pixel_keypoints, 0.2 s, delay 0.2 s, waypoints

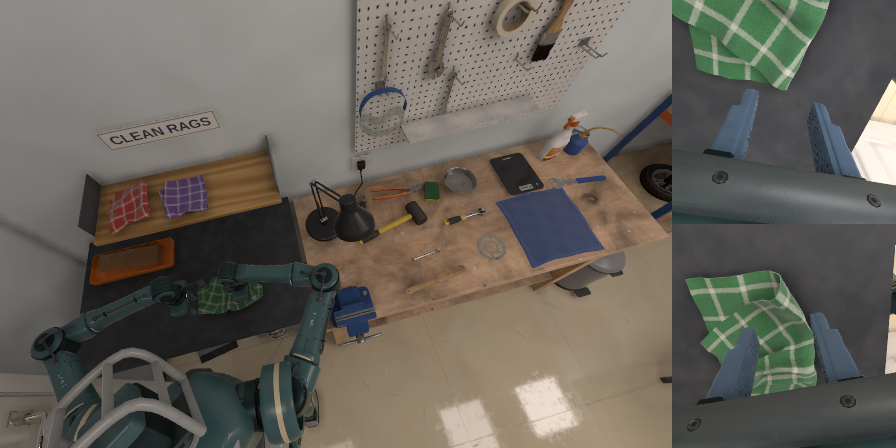R -322 250 1145, 3 47 88, 26 85 -46, 44. L -518 295 1133, 3 47 88, 24 85 -46, 42. Base. Camera 1218, -4 -47 -88

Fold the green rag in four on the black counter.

R404588517411593512416612518 L344607520358632517361607518 B500500500
